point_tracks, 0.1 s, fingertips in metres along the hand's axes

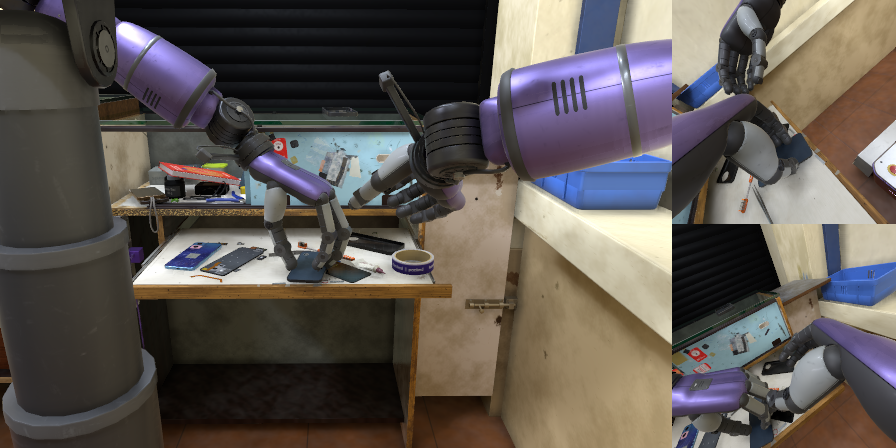R 82 -57 985, -59 37 72, 70 -22 68, 78, tips 26 30 218, 37 134 219, 7 134 219, -22 135 213, -48 139 191. L -65 77 1059, 7 97 23, -97 2 22, 43, tips 28 -49 217, 37 -110 217, 6 -125 221, -22 -113 213, -48 -117 191. Camera 434, 0 -95 -31
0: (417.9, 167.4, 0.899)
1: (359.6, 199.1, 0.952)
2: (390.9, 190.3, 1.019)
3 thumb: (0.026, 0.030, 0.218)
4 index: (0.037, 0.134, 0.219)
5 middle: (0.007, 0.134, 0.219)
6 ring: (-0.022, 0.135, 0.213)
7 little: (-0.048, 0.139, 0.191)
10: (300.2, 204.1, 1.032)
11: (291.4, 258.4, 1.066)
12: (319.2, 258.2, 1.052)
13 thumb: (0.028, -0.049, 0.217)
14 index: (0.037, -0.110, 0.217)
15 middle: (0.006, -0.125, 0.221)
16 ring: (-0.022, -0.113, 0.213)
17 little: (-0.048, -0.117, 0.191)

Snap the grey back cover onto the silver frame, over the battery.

0: (417.8, 167.4, 0.899)
1: (359.5, 199.1, 0.951)
2: (390.8, 190.3, 1.018)
7 little: (-0.048, 0.138, 0.191)
10: (298.8, 203.7, 1.032)
11: (293.8, 257.4, 1.069)
12: (314.3, 258.0, 1.053)
13 thumb: (0.028, -0.060, 0.214)
15 middle: (0.007, -0.114, 0.218)
